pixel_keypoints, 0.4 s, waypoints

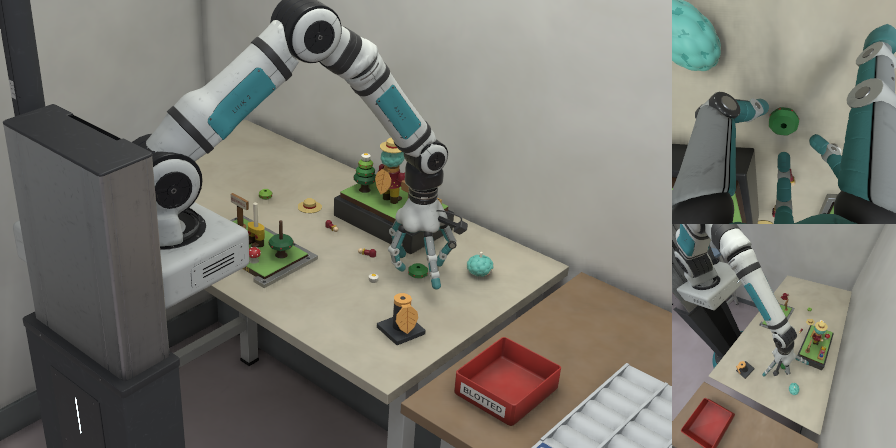R 175 75 2101, -1 86 52, -100 -5 6, 69, tips 0 -42 147, 111 -36 131, 25 34 147, -25 34 146, -113 -37 129. Base. Camera 1176, 2 -86 -51

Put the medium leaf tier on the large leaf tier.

R584482502600556502561553501t500503500i502499498m498497500r502497500l500500500 B500500500
